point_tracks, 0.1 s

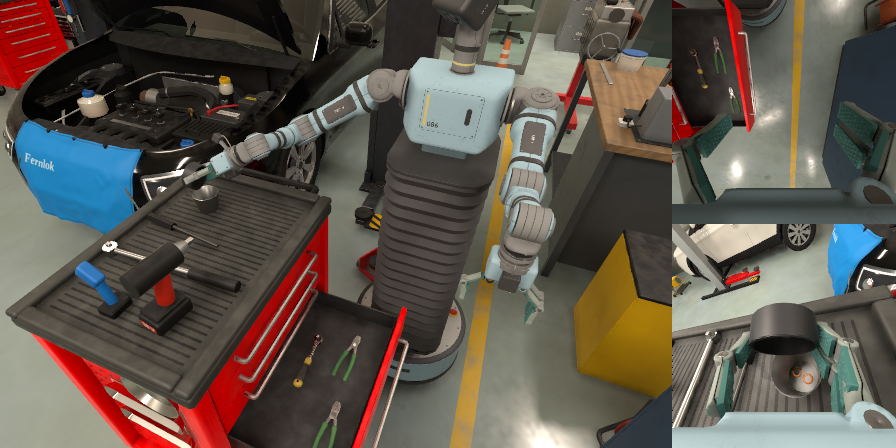R -416 -142 1173, -86 32 40, 31 -31 90, 73. L 334 174 820, -1 76 65, 92 26 -29, 120. Camera 1707, 1 -76 -64
0: (226.8, 160.7, 1.125)
1: (187.2, 179.2, 1.131)
2: (206.6, 172.9, 1.215)
10: (510.1, 266.0, 0.742)
11: (528.3, 316.1, 0.799)
12: (459.3, 295.1, 0.840)

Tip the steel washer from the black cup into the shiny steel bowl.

0: (231.8, 166.0, 1.129)
1: (190.9, 179.8, 1.134)
2: (207.1, 173.6, 1.209)
10: (510.2, 266.1, 0.742)
11: (528.5, 316.2, 0.799)
12: (459.5, 295.1, 0.840)
